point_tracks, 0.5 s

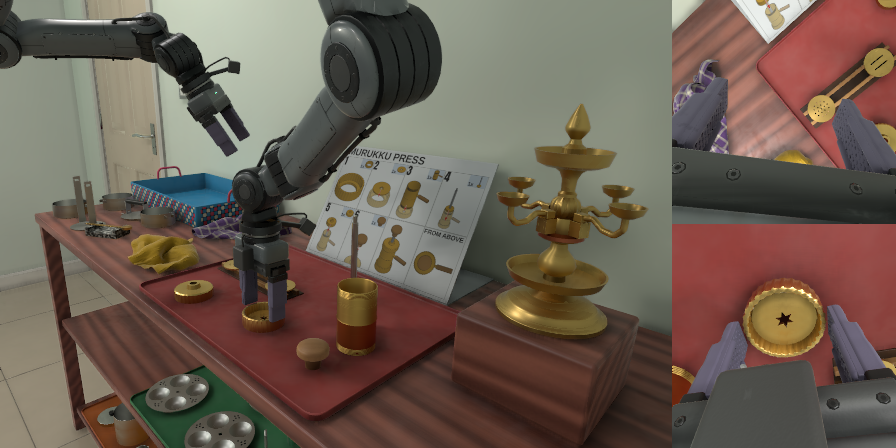R -128 141 804, -2 96 28, -67 -22 71, 75. L -222 -184 1019, 50 78 38, -8 48 -88, 94. Base. Camera 401, 1 -96 -28
0: (260.1, 238.5, 0.770)
1: (277.7, 313.2, 0.770)
2: (247.5, 294.6, 0.837)
10: (202.2, 92.3, 0.974)
11: (227.6, 148.8, 0.969)
12: (241.8, 132.4, 1.069)
base: (0.000, 0.000, 0.000)

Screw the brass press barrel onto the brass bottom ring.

0: (259.9, 229.5, 0.766)
1: (280.5, 304.7, 0.766)
2: (244.5, 286.6, 0.833)
10: (202.2, 92.3, 0.974)
11: (227.6, 148.8, 0.969)
12: (241.7, 132.5, 1.069)
